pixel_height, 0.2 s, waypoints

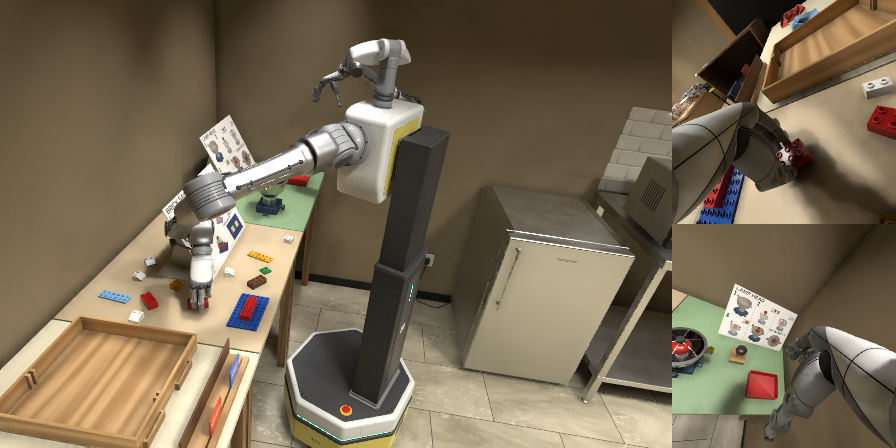R 12 480 2015, 0 100 0, -87 0 49, 104, tips 9 -10 133, 25 112 135, 7 113 135, -11 113 131. L -334 925 1089, 0 100 0, -27 0 96, 26, tips 15 -28 134, 25 -70 135, 6 -69 135, -11 -47 60. Base. Camera 951, 5 48 88, 99 -11 0

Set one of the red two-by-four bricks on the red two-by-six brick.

R326101472500500500500 L196294053500512502485t503469489i498515495m499515493r500500500 B500500500
